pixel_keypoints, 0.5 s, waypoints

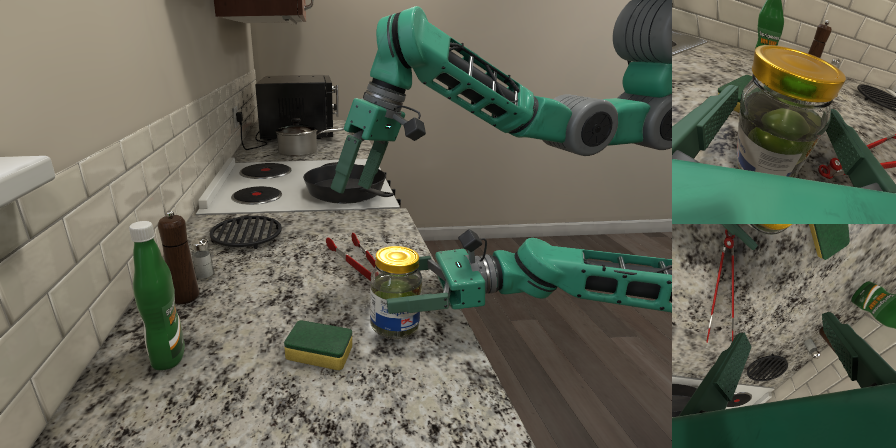R 29 -69 749, -32 88 34, -51 14 -85, 86. L 91 103 718, -99 13 4, -1 -40 92, 104. Base. Camera 459, -2 -92 -40

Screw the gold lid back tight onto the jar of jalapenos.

R532323547512416538488415534 L681561490599548491617606489
